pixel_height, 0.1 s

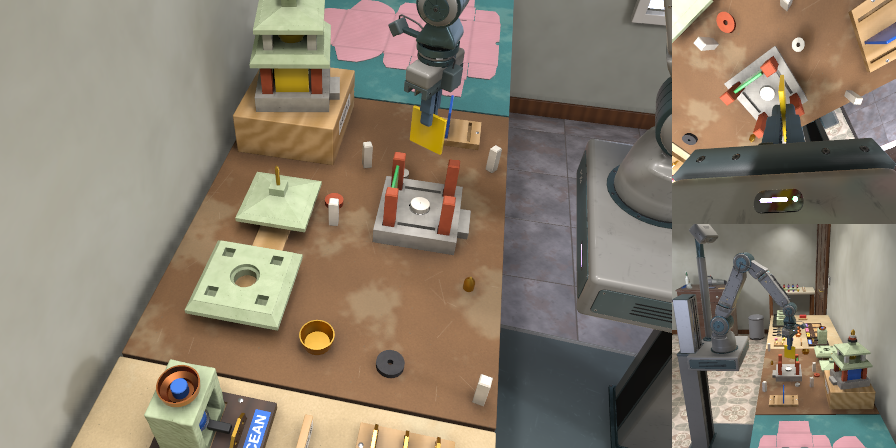R 168 661 907, 1 100 0, 65 -1 76, 5. Base. Camera 873, 0 72 69, 100 0 0

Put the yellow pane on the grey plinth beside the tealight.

R428122226500480500496 B500500500
